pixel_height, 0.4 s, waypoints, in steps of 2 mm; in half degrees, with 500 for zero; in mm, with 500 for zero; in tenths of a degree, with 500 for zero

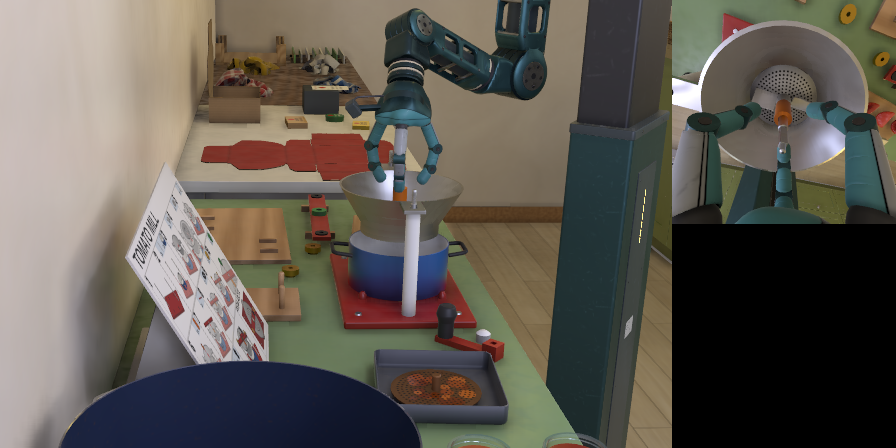R 117 393 1542, 0 100 0, 13 0 99, 61, tips 0 -39 153, 34 19 153, -34 19 152. Base. Camera 1356, 1 30 96, 100 -2 0

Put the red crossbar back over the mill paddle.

R400146507t500500500i500500500m500500500 B500500500
